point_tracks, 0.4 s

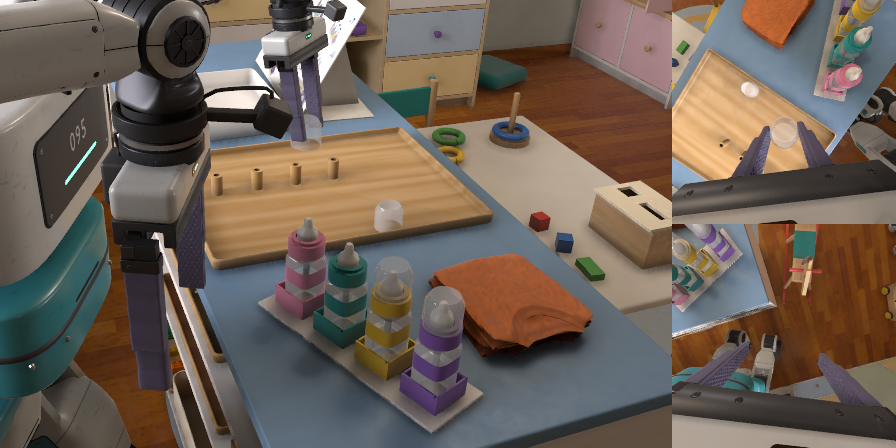R -140 84 690, -5 85 52, -6 52 -85, 128. L -48 -160 1304, 11 88 46, -44 46 -77, 49. Base. Camera 760, 5 -85 -52
0: (165.5, 200.2, 0.628)
1: (192.0, 271.4, 0.753)
2: (152.2, 377.7, 0.627)
10: (296.6, 54.7, 1.249)
11: (295.9, 133.8, 1.277)
12: (315.7, 118.6, 1.331)
base: (0.000, 0.000, 0.000)

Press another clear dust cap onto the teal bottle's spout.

0: (165.7, 200.2, 0.628)
1: (192.2, 271.3, 0.753)
2: (152.4, 377.8, 0.627)
10: (299.1, 77.7, 1.165)
11: (298.2, 161.6, 1.193)
12: (318.8, 145.4, 1.245)
